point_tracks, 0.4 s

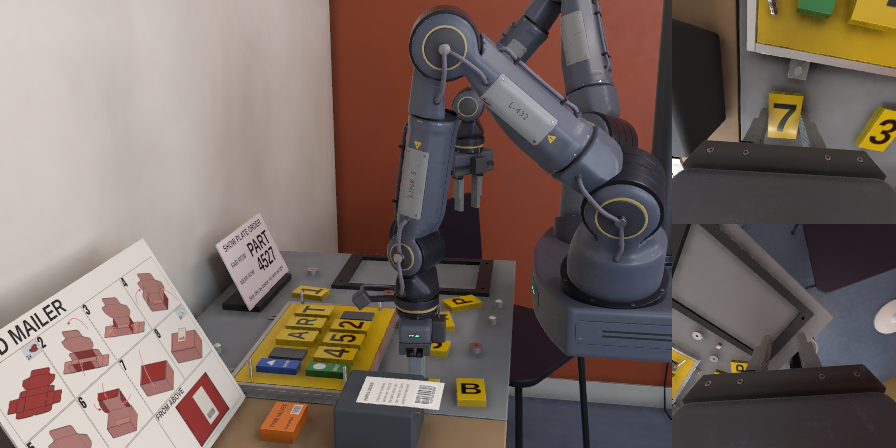R 295 -45 1739, 3 96 29, 86 -17 49, 37. L 130 254 1242, 4 96 28, 16 -28 94, 43. Base. Camera 1413, -4 -96 -28
0: (467.2, 150.1, 1.705)
1: (456.5, 204.8, 1.725)
2: (476.1, 200.7, 1.753)
10: (415.6, 311.8, 1.209)
11: (417.6, 372.0, 1.272)
12: (415.0, 390.7, 1.213)
base: (0.000, 0.000, 0.000)

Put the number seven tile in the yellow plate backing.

0: (467.3, 150.1, 1.705)
1: (456.5, 204.8, 1.725)
2: (476.1, 200.7, 1.753)
10: (415.5, 304.7, 1.208)
11: (416.8, 366.6, 1.267)
12: (414.6, 382.1, 1.217)
